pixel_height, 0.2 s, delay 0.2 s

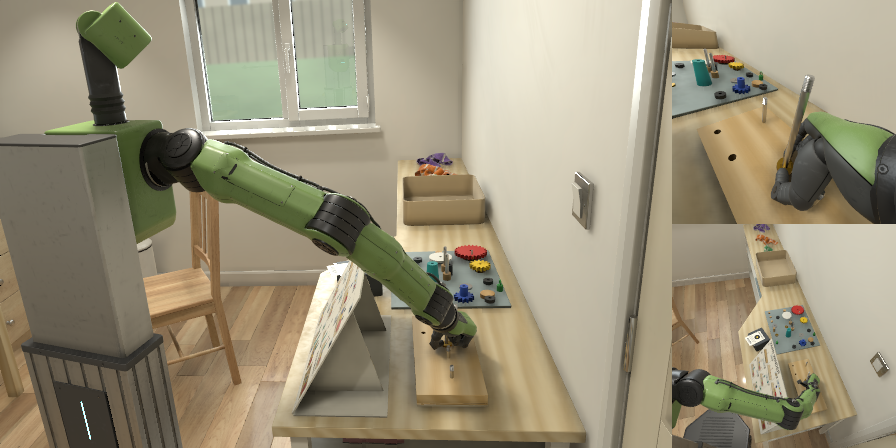R 210 707 1156, -19 92 36, 90 1 44, 9, tips 17 30 107, 18 62 109, 6 45 63, -10 43 57. Base. Camera 737, -2 32 95, 100 6 0

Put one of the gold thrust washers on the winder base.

R445344030500500500507t499495500i499505500m500500500r500500500 B500500500
